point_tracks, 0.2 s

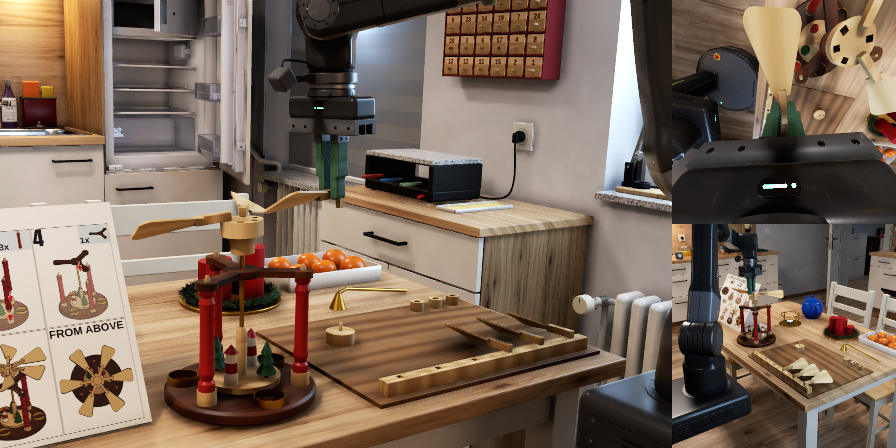R -5 -46 1067, 1 98 18, -78 -11 62, 9. Base. Camera 449, 3 -98 -18
0: (330.2, 96.1, 1.045)
1: (339.6, 188.8, 1.058)
2: (322.6, 187.0, 1.076)
base: (0.000, 0.000, 0.000)

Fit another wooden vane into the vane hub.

0: (309.7, 88.4, 1.032)
1: (319.6, 182.0, 1.048)
2: (302.2, 180.9, 1.061)
